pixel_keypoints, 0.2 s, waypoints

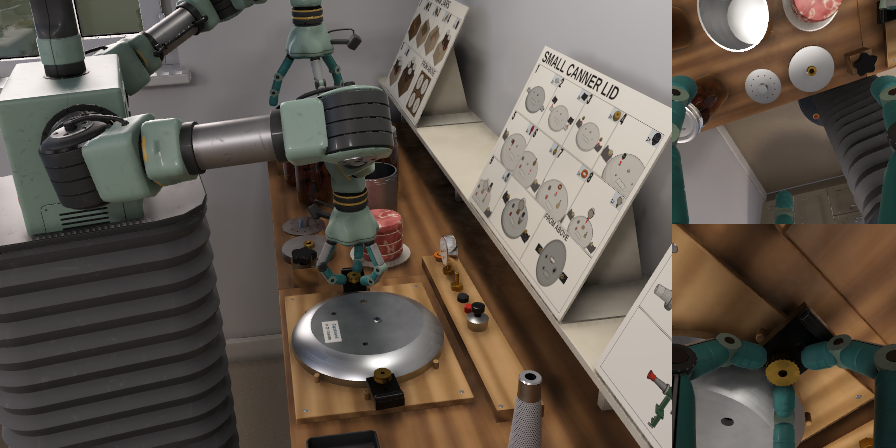R 34 103 1285, 6 90 43, 94 -19 27, 31, tips 0 -24 133, 20 12 132, -20 12 132. L -46 -246 1406, 5 90 43, 29 40 -87, 142, tips 0 82 147, 71 -41 147, -71 -41 147. Base. Camera 673, -5 -90 -43

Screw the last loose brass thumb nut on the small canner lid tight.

R515494500506586501528580499t500505500i496498500m504497500 L472223500 B500500500
